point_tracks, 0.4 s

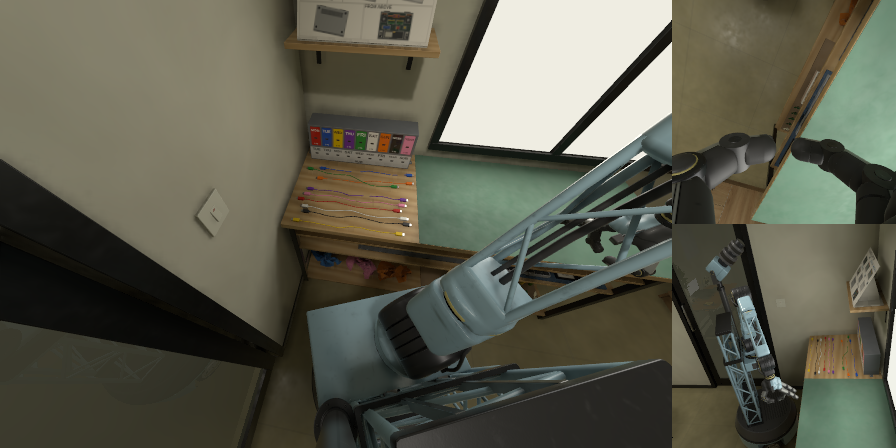R 740 88 625, 11 56 82, -19 -80 57, 13, tips 0 -20 158, 30 124 157, 0 17 160, -30 124 157. Base. Camera 1574, 0 -58 -82
0: (644.6, 232.1, 0.526)
1: (605.5, 260.0, 0.615)
2: (595.2, 249.4, 0.634)
3: (0.000, -0.020, 0.158)
4: (0.030, 0.124, 0.157)
5: (0.000, 0.017, 0.160)
6: (-0.030, 0.124, 0.157)
base: (0.000, 0.000, 0.000)

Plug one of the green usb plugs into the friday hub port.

0: (593.2, 215.7, 0.554)
1: (563.1, 243.7, 0.645)
2: (552.9, 234.5, 0.663)
3: (0.000, -0.019, 0.158)
